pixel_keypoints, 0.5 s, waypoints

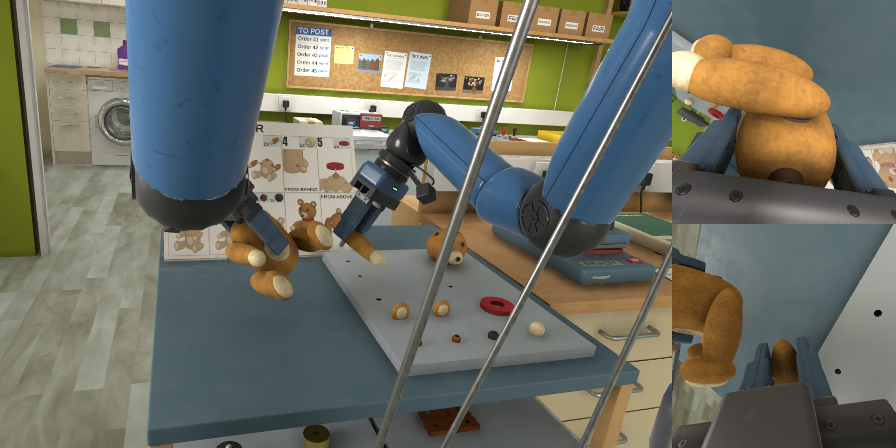R 21 16 891, -56 81 16, 52 19 83, 27. L -117 29 837, 55 70 45, -61 -3 79, 81. Base. Camera 417, 8 -95 -31

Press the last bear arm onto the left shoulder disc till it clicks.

R533389467473454461481466429 L388444507432512504442541501 B500499500
